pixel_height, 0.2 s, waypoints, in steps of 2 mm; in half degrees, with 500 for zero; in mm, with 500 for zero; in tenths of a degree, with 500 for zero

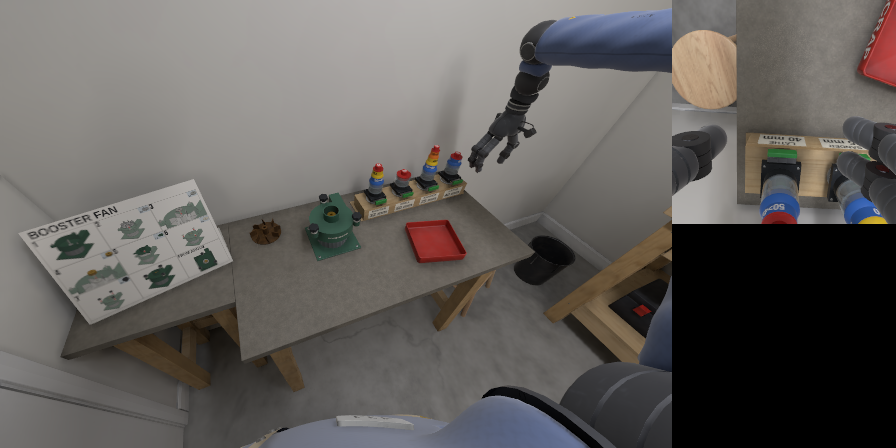R 542 499 774, -1 100 0, -94 -1 -35, 89, tips 0 -57 176, 15 55 178, -15 55 178. Base. Camera 1536, 0 73 69, 100 1 0

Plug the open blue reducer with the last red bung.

done
